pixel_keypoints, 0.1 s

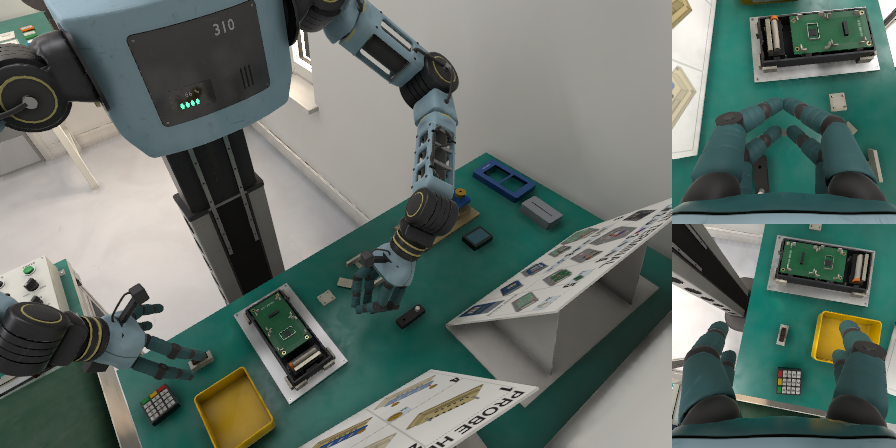R -280 196 675, 42 26 87, 73 47 -50, 112, tips 19 -66 131, 19 66 131, -19 66 131, -19 -66 131. L 56 152 762, -47 78 41, -49 -62 62, 0, tips 19 5 130, 19 -8 130, -19 -10 131, -19 11 132. Base. Camera 741, -6 -68 -73

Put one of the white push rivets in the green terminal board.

R270670500t500500500i500500500m500500500r500500500 L525549500489608507493620507t500498499i500503499m500507498r500494498 B500500500
